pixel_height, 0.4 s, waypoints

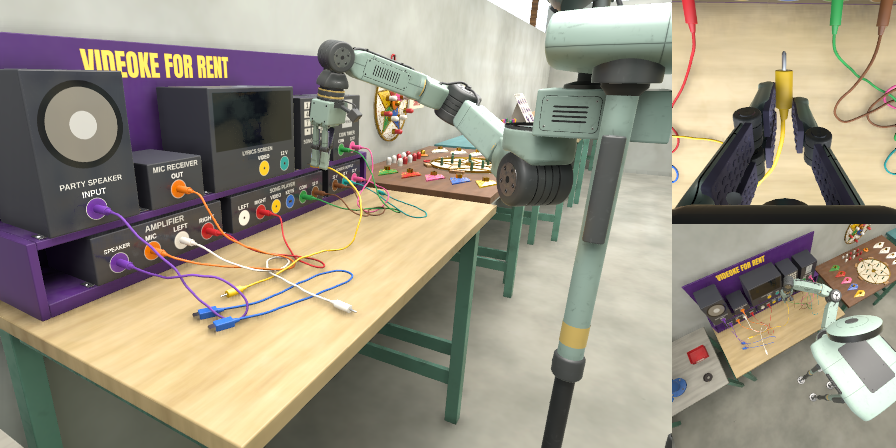R -33 194 1124, -13 99 8, 52 0 86, 13. Base. Camera 369, 0 31 95, 100 -1 0

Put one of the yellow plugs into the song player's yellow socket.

R302193095499500500487
